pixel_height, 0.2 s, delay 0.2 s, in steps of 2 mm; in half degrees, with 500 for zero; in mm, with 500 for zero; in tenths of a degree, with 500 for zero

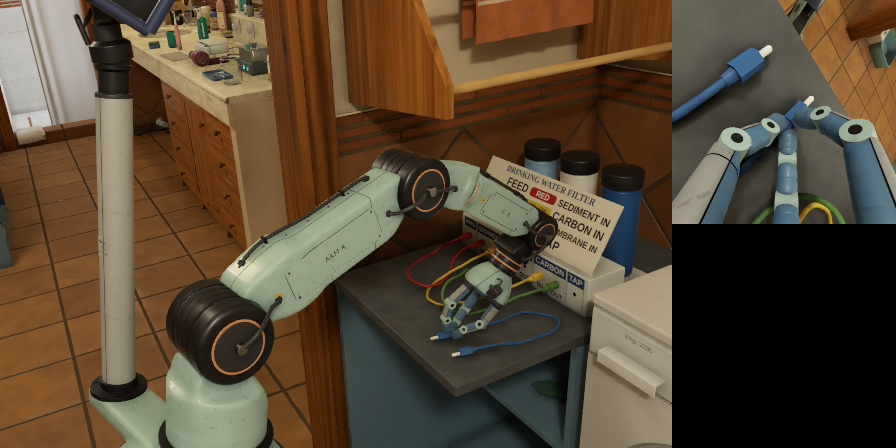R 183 748 1125, -62 76 -19, -62 -32 71, 10, tips 0 -6 149, 17 10 147, -9 10 150. Base. Camera 1487, -3 41 91, 100 7 0

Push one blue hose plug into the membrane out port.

R454329368500500500502t500489498i500500500m510484492 B500500500
